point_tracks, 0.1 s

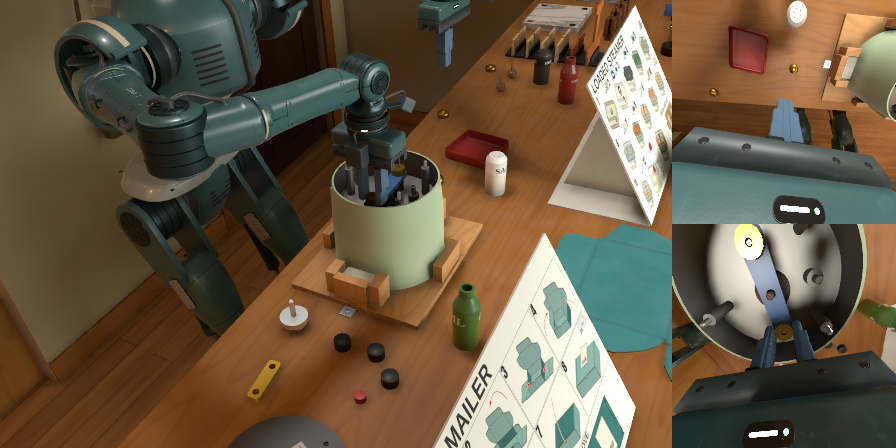R 61 -50 1055, 10 80 60, 81 29 -52, 24. L 211 -322 1238, 9 79 60, -63 52 -58, 0. Base. Camera 761, -10 -80 -60
0: (366.8, 129.3, 0.984)
1: (360.7, 189.6, 1.067)
2: (382.7, 196.6, 1.044)
10: (443.6, -3.9, 1.166)
11: (440.4, 59.9, 1.233)
12: (445.8, 56.2, 1.244)
base: (0.000, 0.000, 0.000)

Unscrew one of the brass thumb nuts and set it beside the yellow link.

0: (367.1, 129.5, 0.983)
1: (365.8, 193.5, 1.056)
2: (377.8, 193.2, 1.053)
10: (443.6, -3.9, 1.166)
11: (440.2, 60.0, 1.232)
12: (445.8, 56.2, 1.244)
